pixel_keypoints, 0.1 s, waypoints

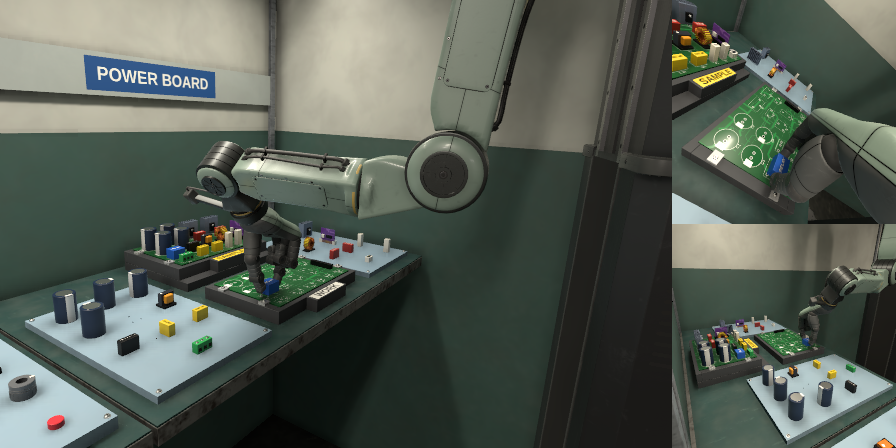R -130 110 861, -4 97 25, 56 -19 81, 14, tips 21 34 148, 21 79 150, 8 54 76, -14 52 67. Camera 370, 4 -97 -24

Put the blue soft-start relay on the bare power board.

R432499502429589508437585495t502518495i503483495m500500500r500500500
